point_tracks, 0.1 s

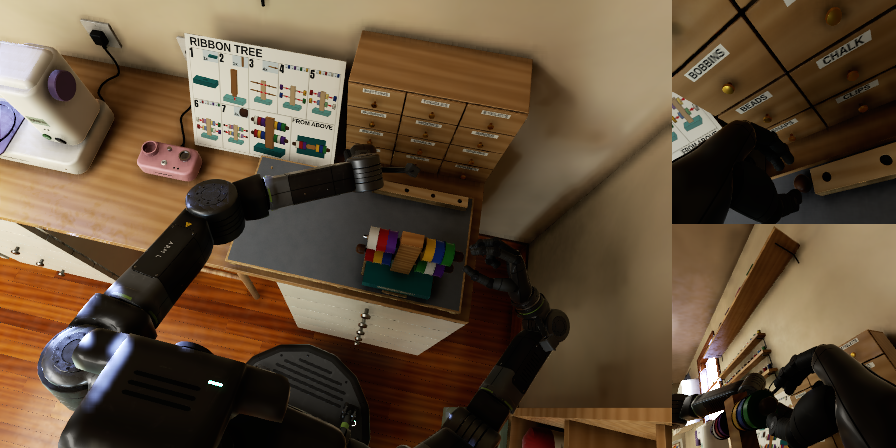R 280 74 893, -96 -27 8, 22 -89 -41, 30, tips 15 25 124, 24 69 125, 6 69 125, -10 40 66, -21 39 60. L 77 -124 1110, 2 39 92, 1 92 -39, 30, tips 15 -24 124, 24 -69 126, 7 -69 126, -10 -40 66, -21 -39 59. Base. Camera 1059, 0 -39 -92
0: (530.9, 275.8, 0.883)
1: (468.2, 269.7, 0.903)
2: (476.5, 248.9, 0.882)
3: (0.015, 0.025, 0.124)
4: (0.024, 0.069, 0.125)
5: (0.006, 0.069, 0.125)
6: (-0.010, 0.040, 0.066)
7: (-0.021, 0.039, 0.060)
10: (367.6, 148.0, 0.999)
11: (365.8, 182.6, 1.100)
12: (365.0, 165.5, 1.120)
13: (0.015, -0.024, 0.124)
14: (0.024, -0.069, 0.126)
15: (0.007, -0.069, 0.126)
16: (-0.010, -0.040, 0.066)
17: (-0.021, -0.039, 0.059)
base: (0.000, 0.000, 0.000)

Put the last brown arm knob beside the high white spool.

0: (530.9, 275.8, 0.883)
1: (468.1, 269.7, 0.903)
2: (476.5, 248.8, 0.882)
6: (-0.010, 0.040, 0.065)
7: (-0.021, 0.039, 0.059)
10: (367.3, 148.2, 1.000)
11: (365.5, 182.8, 1.100)
12: (364.7, 165.7, 1.120)
13: (0.015, -0.025, 0.124)
16: (-0.010, -0.040, 0.065)
17: (-0.021, -0.039, 0.060)
